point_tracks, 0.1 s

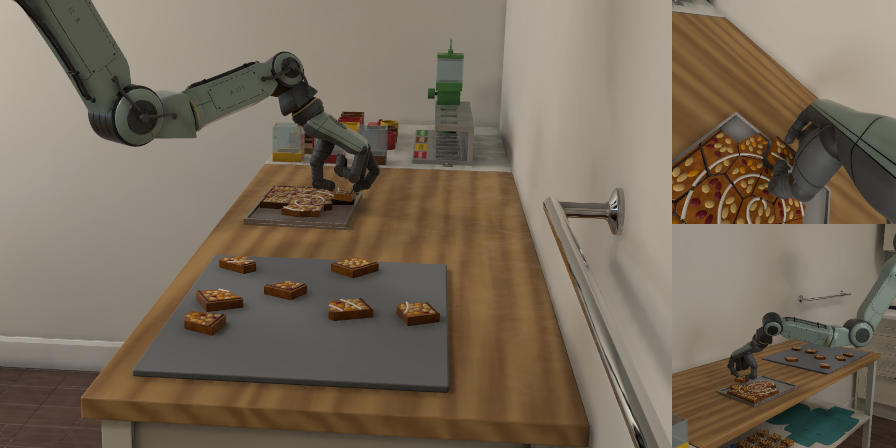R 16 -61 2034, -2 97 26, 100 3 -3, 19, tips 22 29 129, 23 82 131, 8 53 77, -13 51 67. Base. Camera 513, 1 -96 -26
0: (344.3, 130.8, 2.002)
1: (333.0, 191.5, 2.034)
2: (353.2, 192.0, 2.033)
3: (0.022, 0.029, 0.129)
4: (0.023, 0.082, 0.131)
5: (0.008, 0.053, 0.077)
6: (-0.013, 0.051, 0.067)
base: (0.000, 0.000, 0.000)

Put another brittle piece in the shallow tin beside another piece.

0: (344.3, 132.4, 2.003)
1: (336.9, 193.2, 2.035)
2: (349.3, 193.4, 2.034)
3: (0.023, 0.033, 0.127)
4: (0.024, 0.076, 0.128)
5: (0.008, 0.053, 0.076)
